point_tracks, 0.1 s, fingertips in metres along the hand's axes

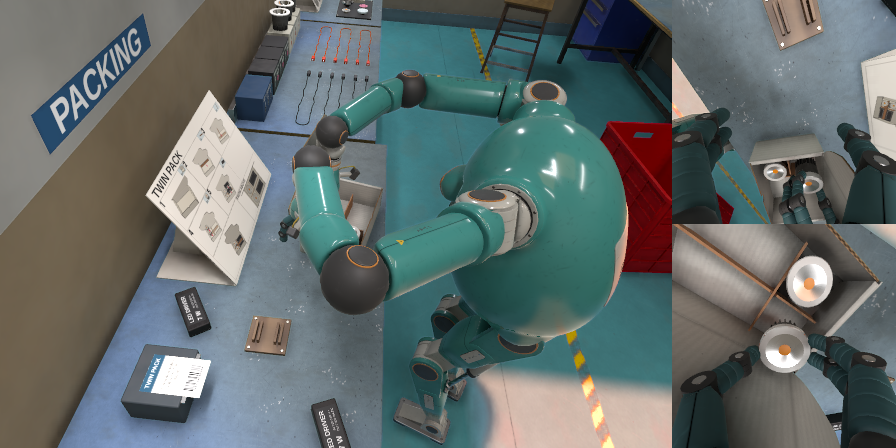R -36 -27 1148, -11 76 64, 35 64 -69, 50, tips 0 -34 145, 12 33 146, -12 33 147. L -59 55 995, -6 70 71, -87 -39 31, 119, tips 0 69 145, 12 -67 147, -12 -67 147. Base. Camera 901, 5 -71 -70
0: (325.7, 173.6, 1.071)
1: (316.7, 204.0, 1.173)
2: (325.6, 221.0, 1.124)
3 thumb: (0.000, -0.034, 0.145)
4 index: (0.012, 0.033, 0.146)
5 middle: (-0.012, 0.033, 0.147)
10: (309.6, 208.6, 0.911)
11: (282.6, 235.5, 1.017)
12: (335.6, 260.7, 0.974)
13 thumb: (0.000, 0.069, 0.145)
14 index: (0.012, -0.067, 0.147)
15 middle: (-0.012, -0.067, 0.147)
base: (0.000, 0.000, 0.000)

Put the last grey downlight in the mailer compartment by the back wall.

0: (325.6, 179.7, 1.087)
1: (317.8, 211.2, 1.182)
2: (324.8, 224.4, 1.144)
3 thumb: (0.000, -0.020, 0.142)
4 index: (0.012, 0.023, 0.144)
5 middle: (-0.012, 0.023, 0.145)
10: (309.5, 208.5, 0.911)
11: (282.6, 235.4, 1.017)
12: (335.6, 260.6, 0.974)
13 thumb: (0.000, 0.069, 0.146)
